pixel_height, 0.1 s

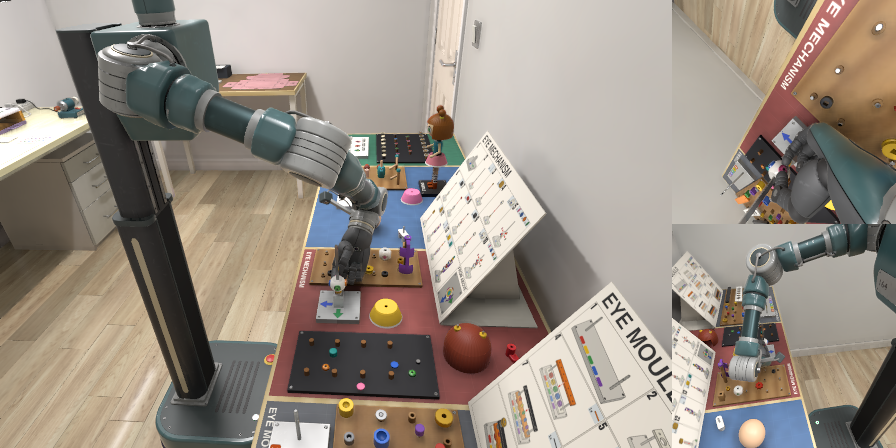R -16 553 685, -17 -4 -98, -31 95 2, 3, tips 18 33 107, 18 57 108, 6 45 63, -10 43 56, -22 42 51. Base. Camera 615, -2 52 85, 100 4 0

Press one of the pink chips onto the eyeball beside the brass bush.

R337278063500500500497t501507497i502493497m500500500r500500500l500500500 B500500500
